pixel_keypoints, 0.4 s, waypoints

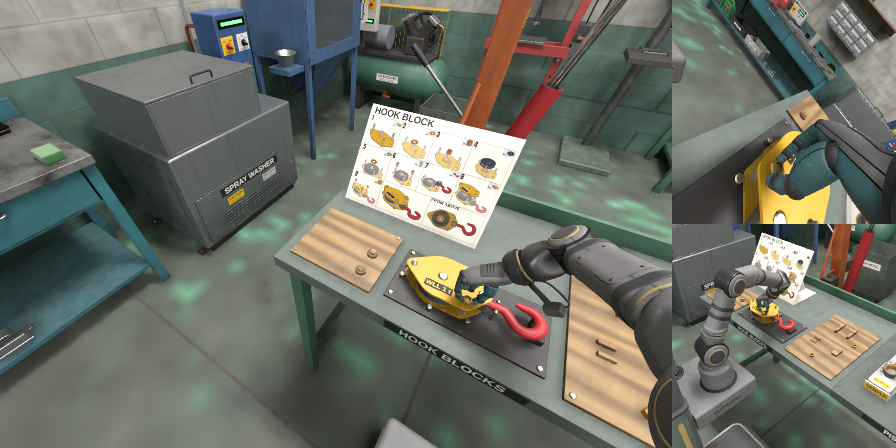R 275 157 597, 0 72 69, -93 -26 27, 7, tips 12 25 104, 13 51 105, 5 37 58. Base. Camera 590, 0 -72 -70

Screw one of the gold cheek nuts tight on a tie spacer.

R651558500632617494627605505t503516495i502487495m500500497 B500500500
